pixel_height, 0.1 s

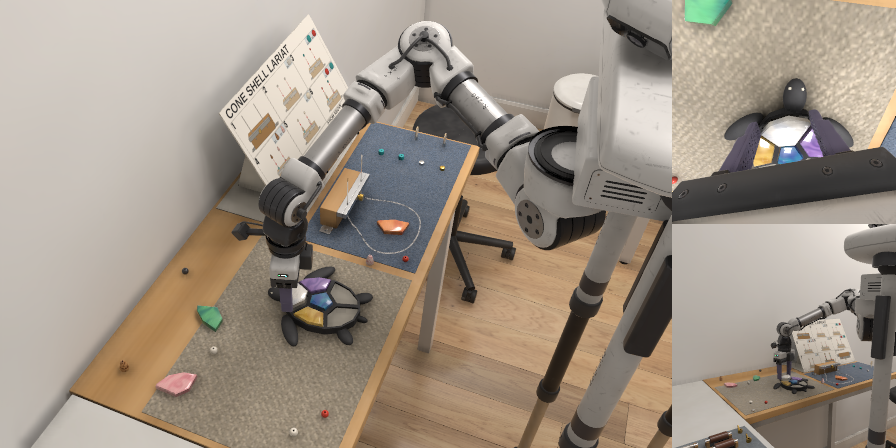R -85 999 839, 0 100 0, 6 0 100, 63. Base. Camera 1040, 0 70 71, 100 0 0

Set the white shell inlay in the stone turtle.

R289290038500500500490 B500500500
